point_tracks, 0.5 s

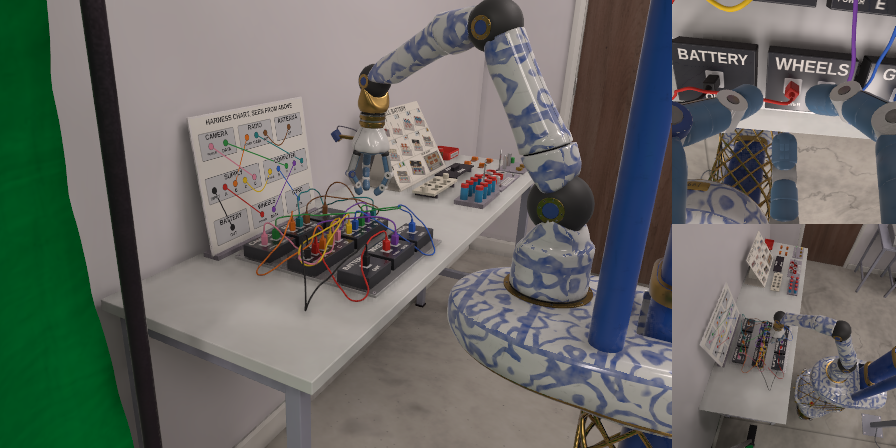R 76 -88 1334, -5 93 35, 83 -16 54, 32, tips 0 -24 147, 20 12 147, -21 12 147. Base. Camera 1375, 0 -94 -34
0: (370.0, 137.4, 1.291)
1: (357.9, 188.0, 1.320)
2: (375.1, 185.3, 1.348)
3: (0.000, -0.024, 0.147)
4: (0.020, 0.012, 0.147)
5: (-0.021, 0.012, 0.147)
base: (0.000, 0.000, 0.000)

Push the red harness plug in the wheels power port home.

0: (388.8, 167.3, 1.305)
1: (376.7, 216.3, 1.339)
2: (396.5, 214.3, 1.354)
